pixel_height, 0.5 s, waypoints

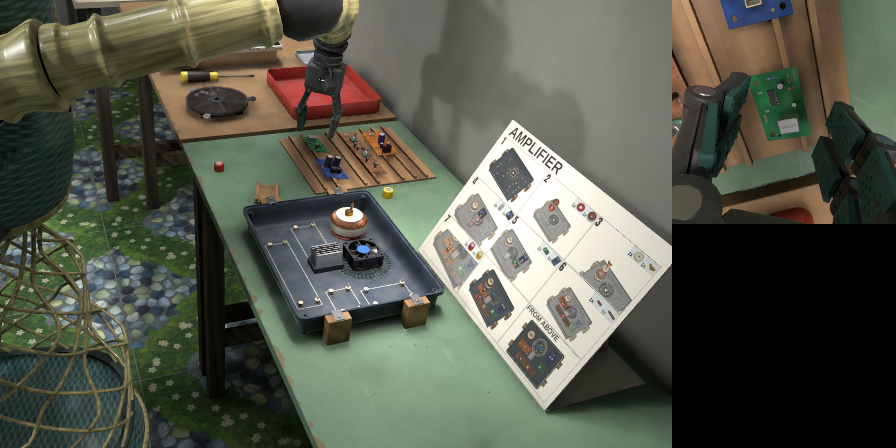R 17 754 1537, -8 100 -2, -98 -8 16, 60. Base. Camera 822, 4 55 83, 100 -8 0

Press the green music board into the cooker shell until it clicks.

R316123068488570506500 B500500500
